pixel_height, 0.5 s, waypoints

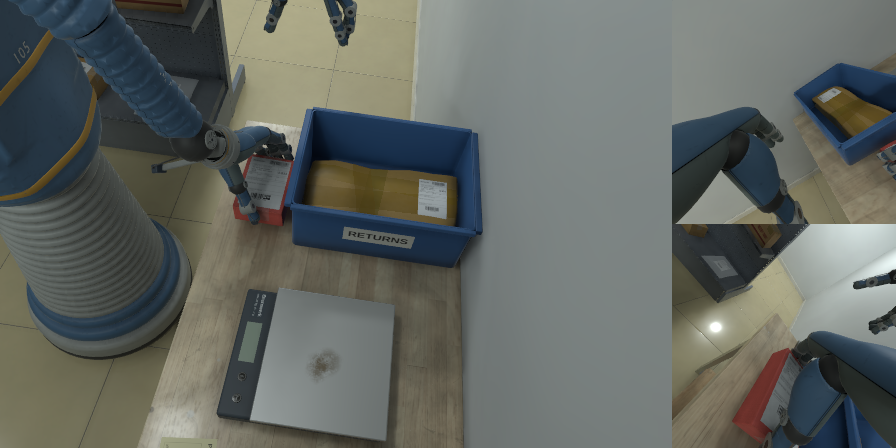R -111 950 754, 40 91 -11, 14 6 99, 154, tips 29 -20 194, 37 176 192, 7 170 199, -22 169 193. L -19 728 1072, 0 100 0, -99 0 13, 154, tips 26 17 196, 37 -167 198, 7 -168 200, -22 -169 194. Camera 1016, 6 82 56, 100 -7 0

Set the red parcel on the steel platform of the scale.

R254175098500500500499t495508502i500491504m500491501r500495502 L306029289500500500500
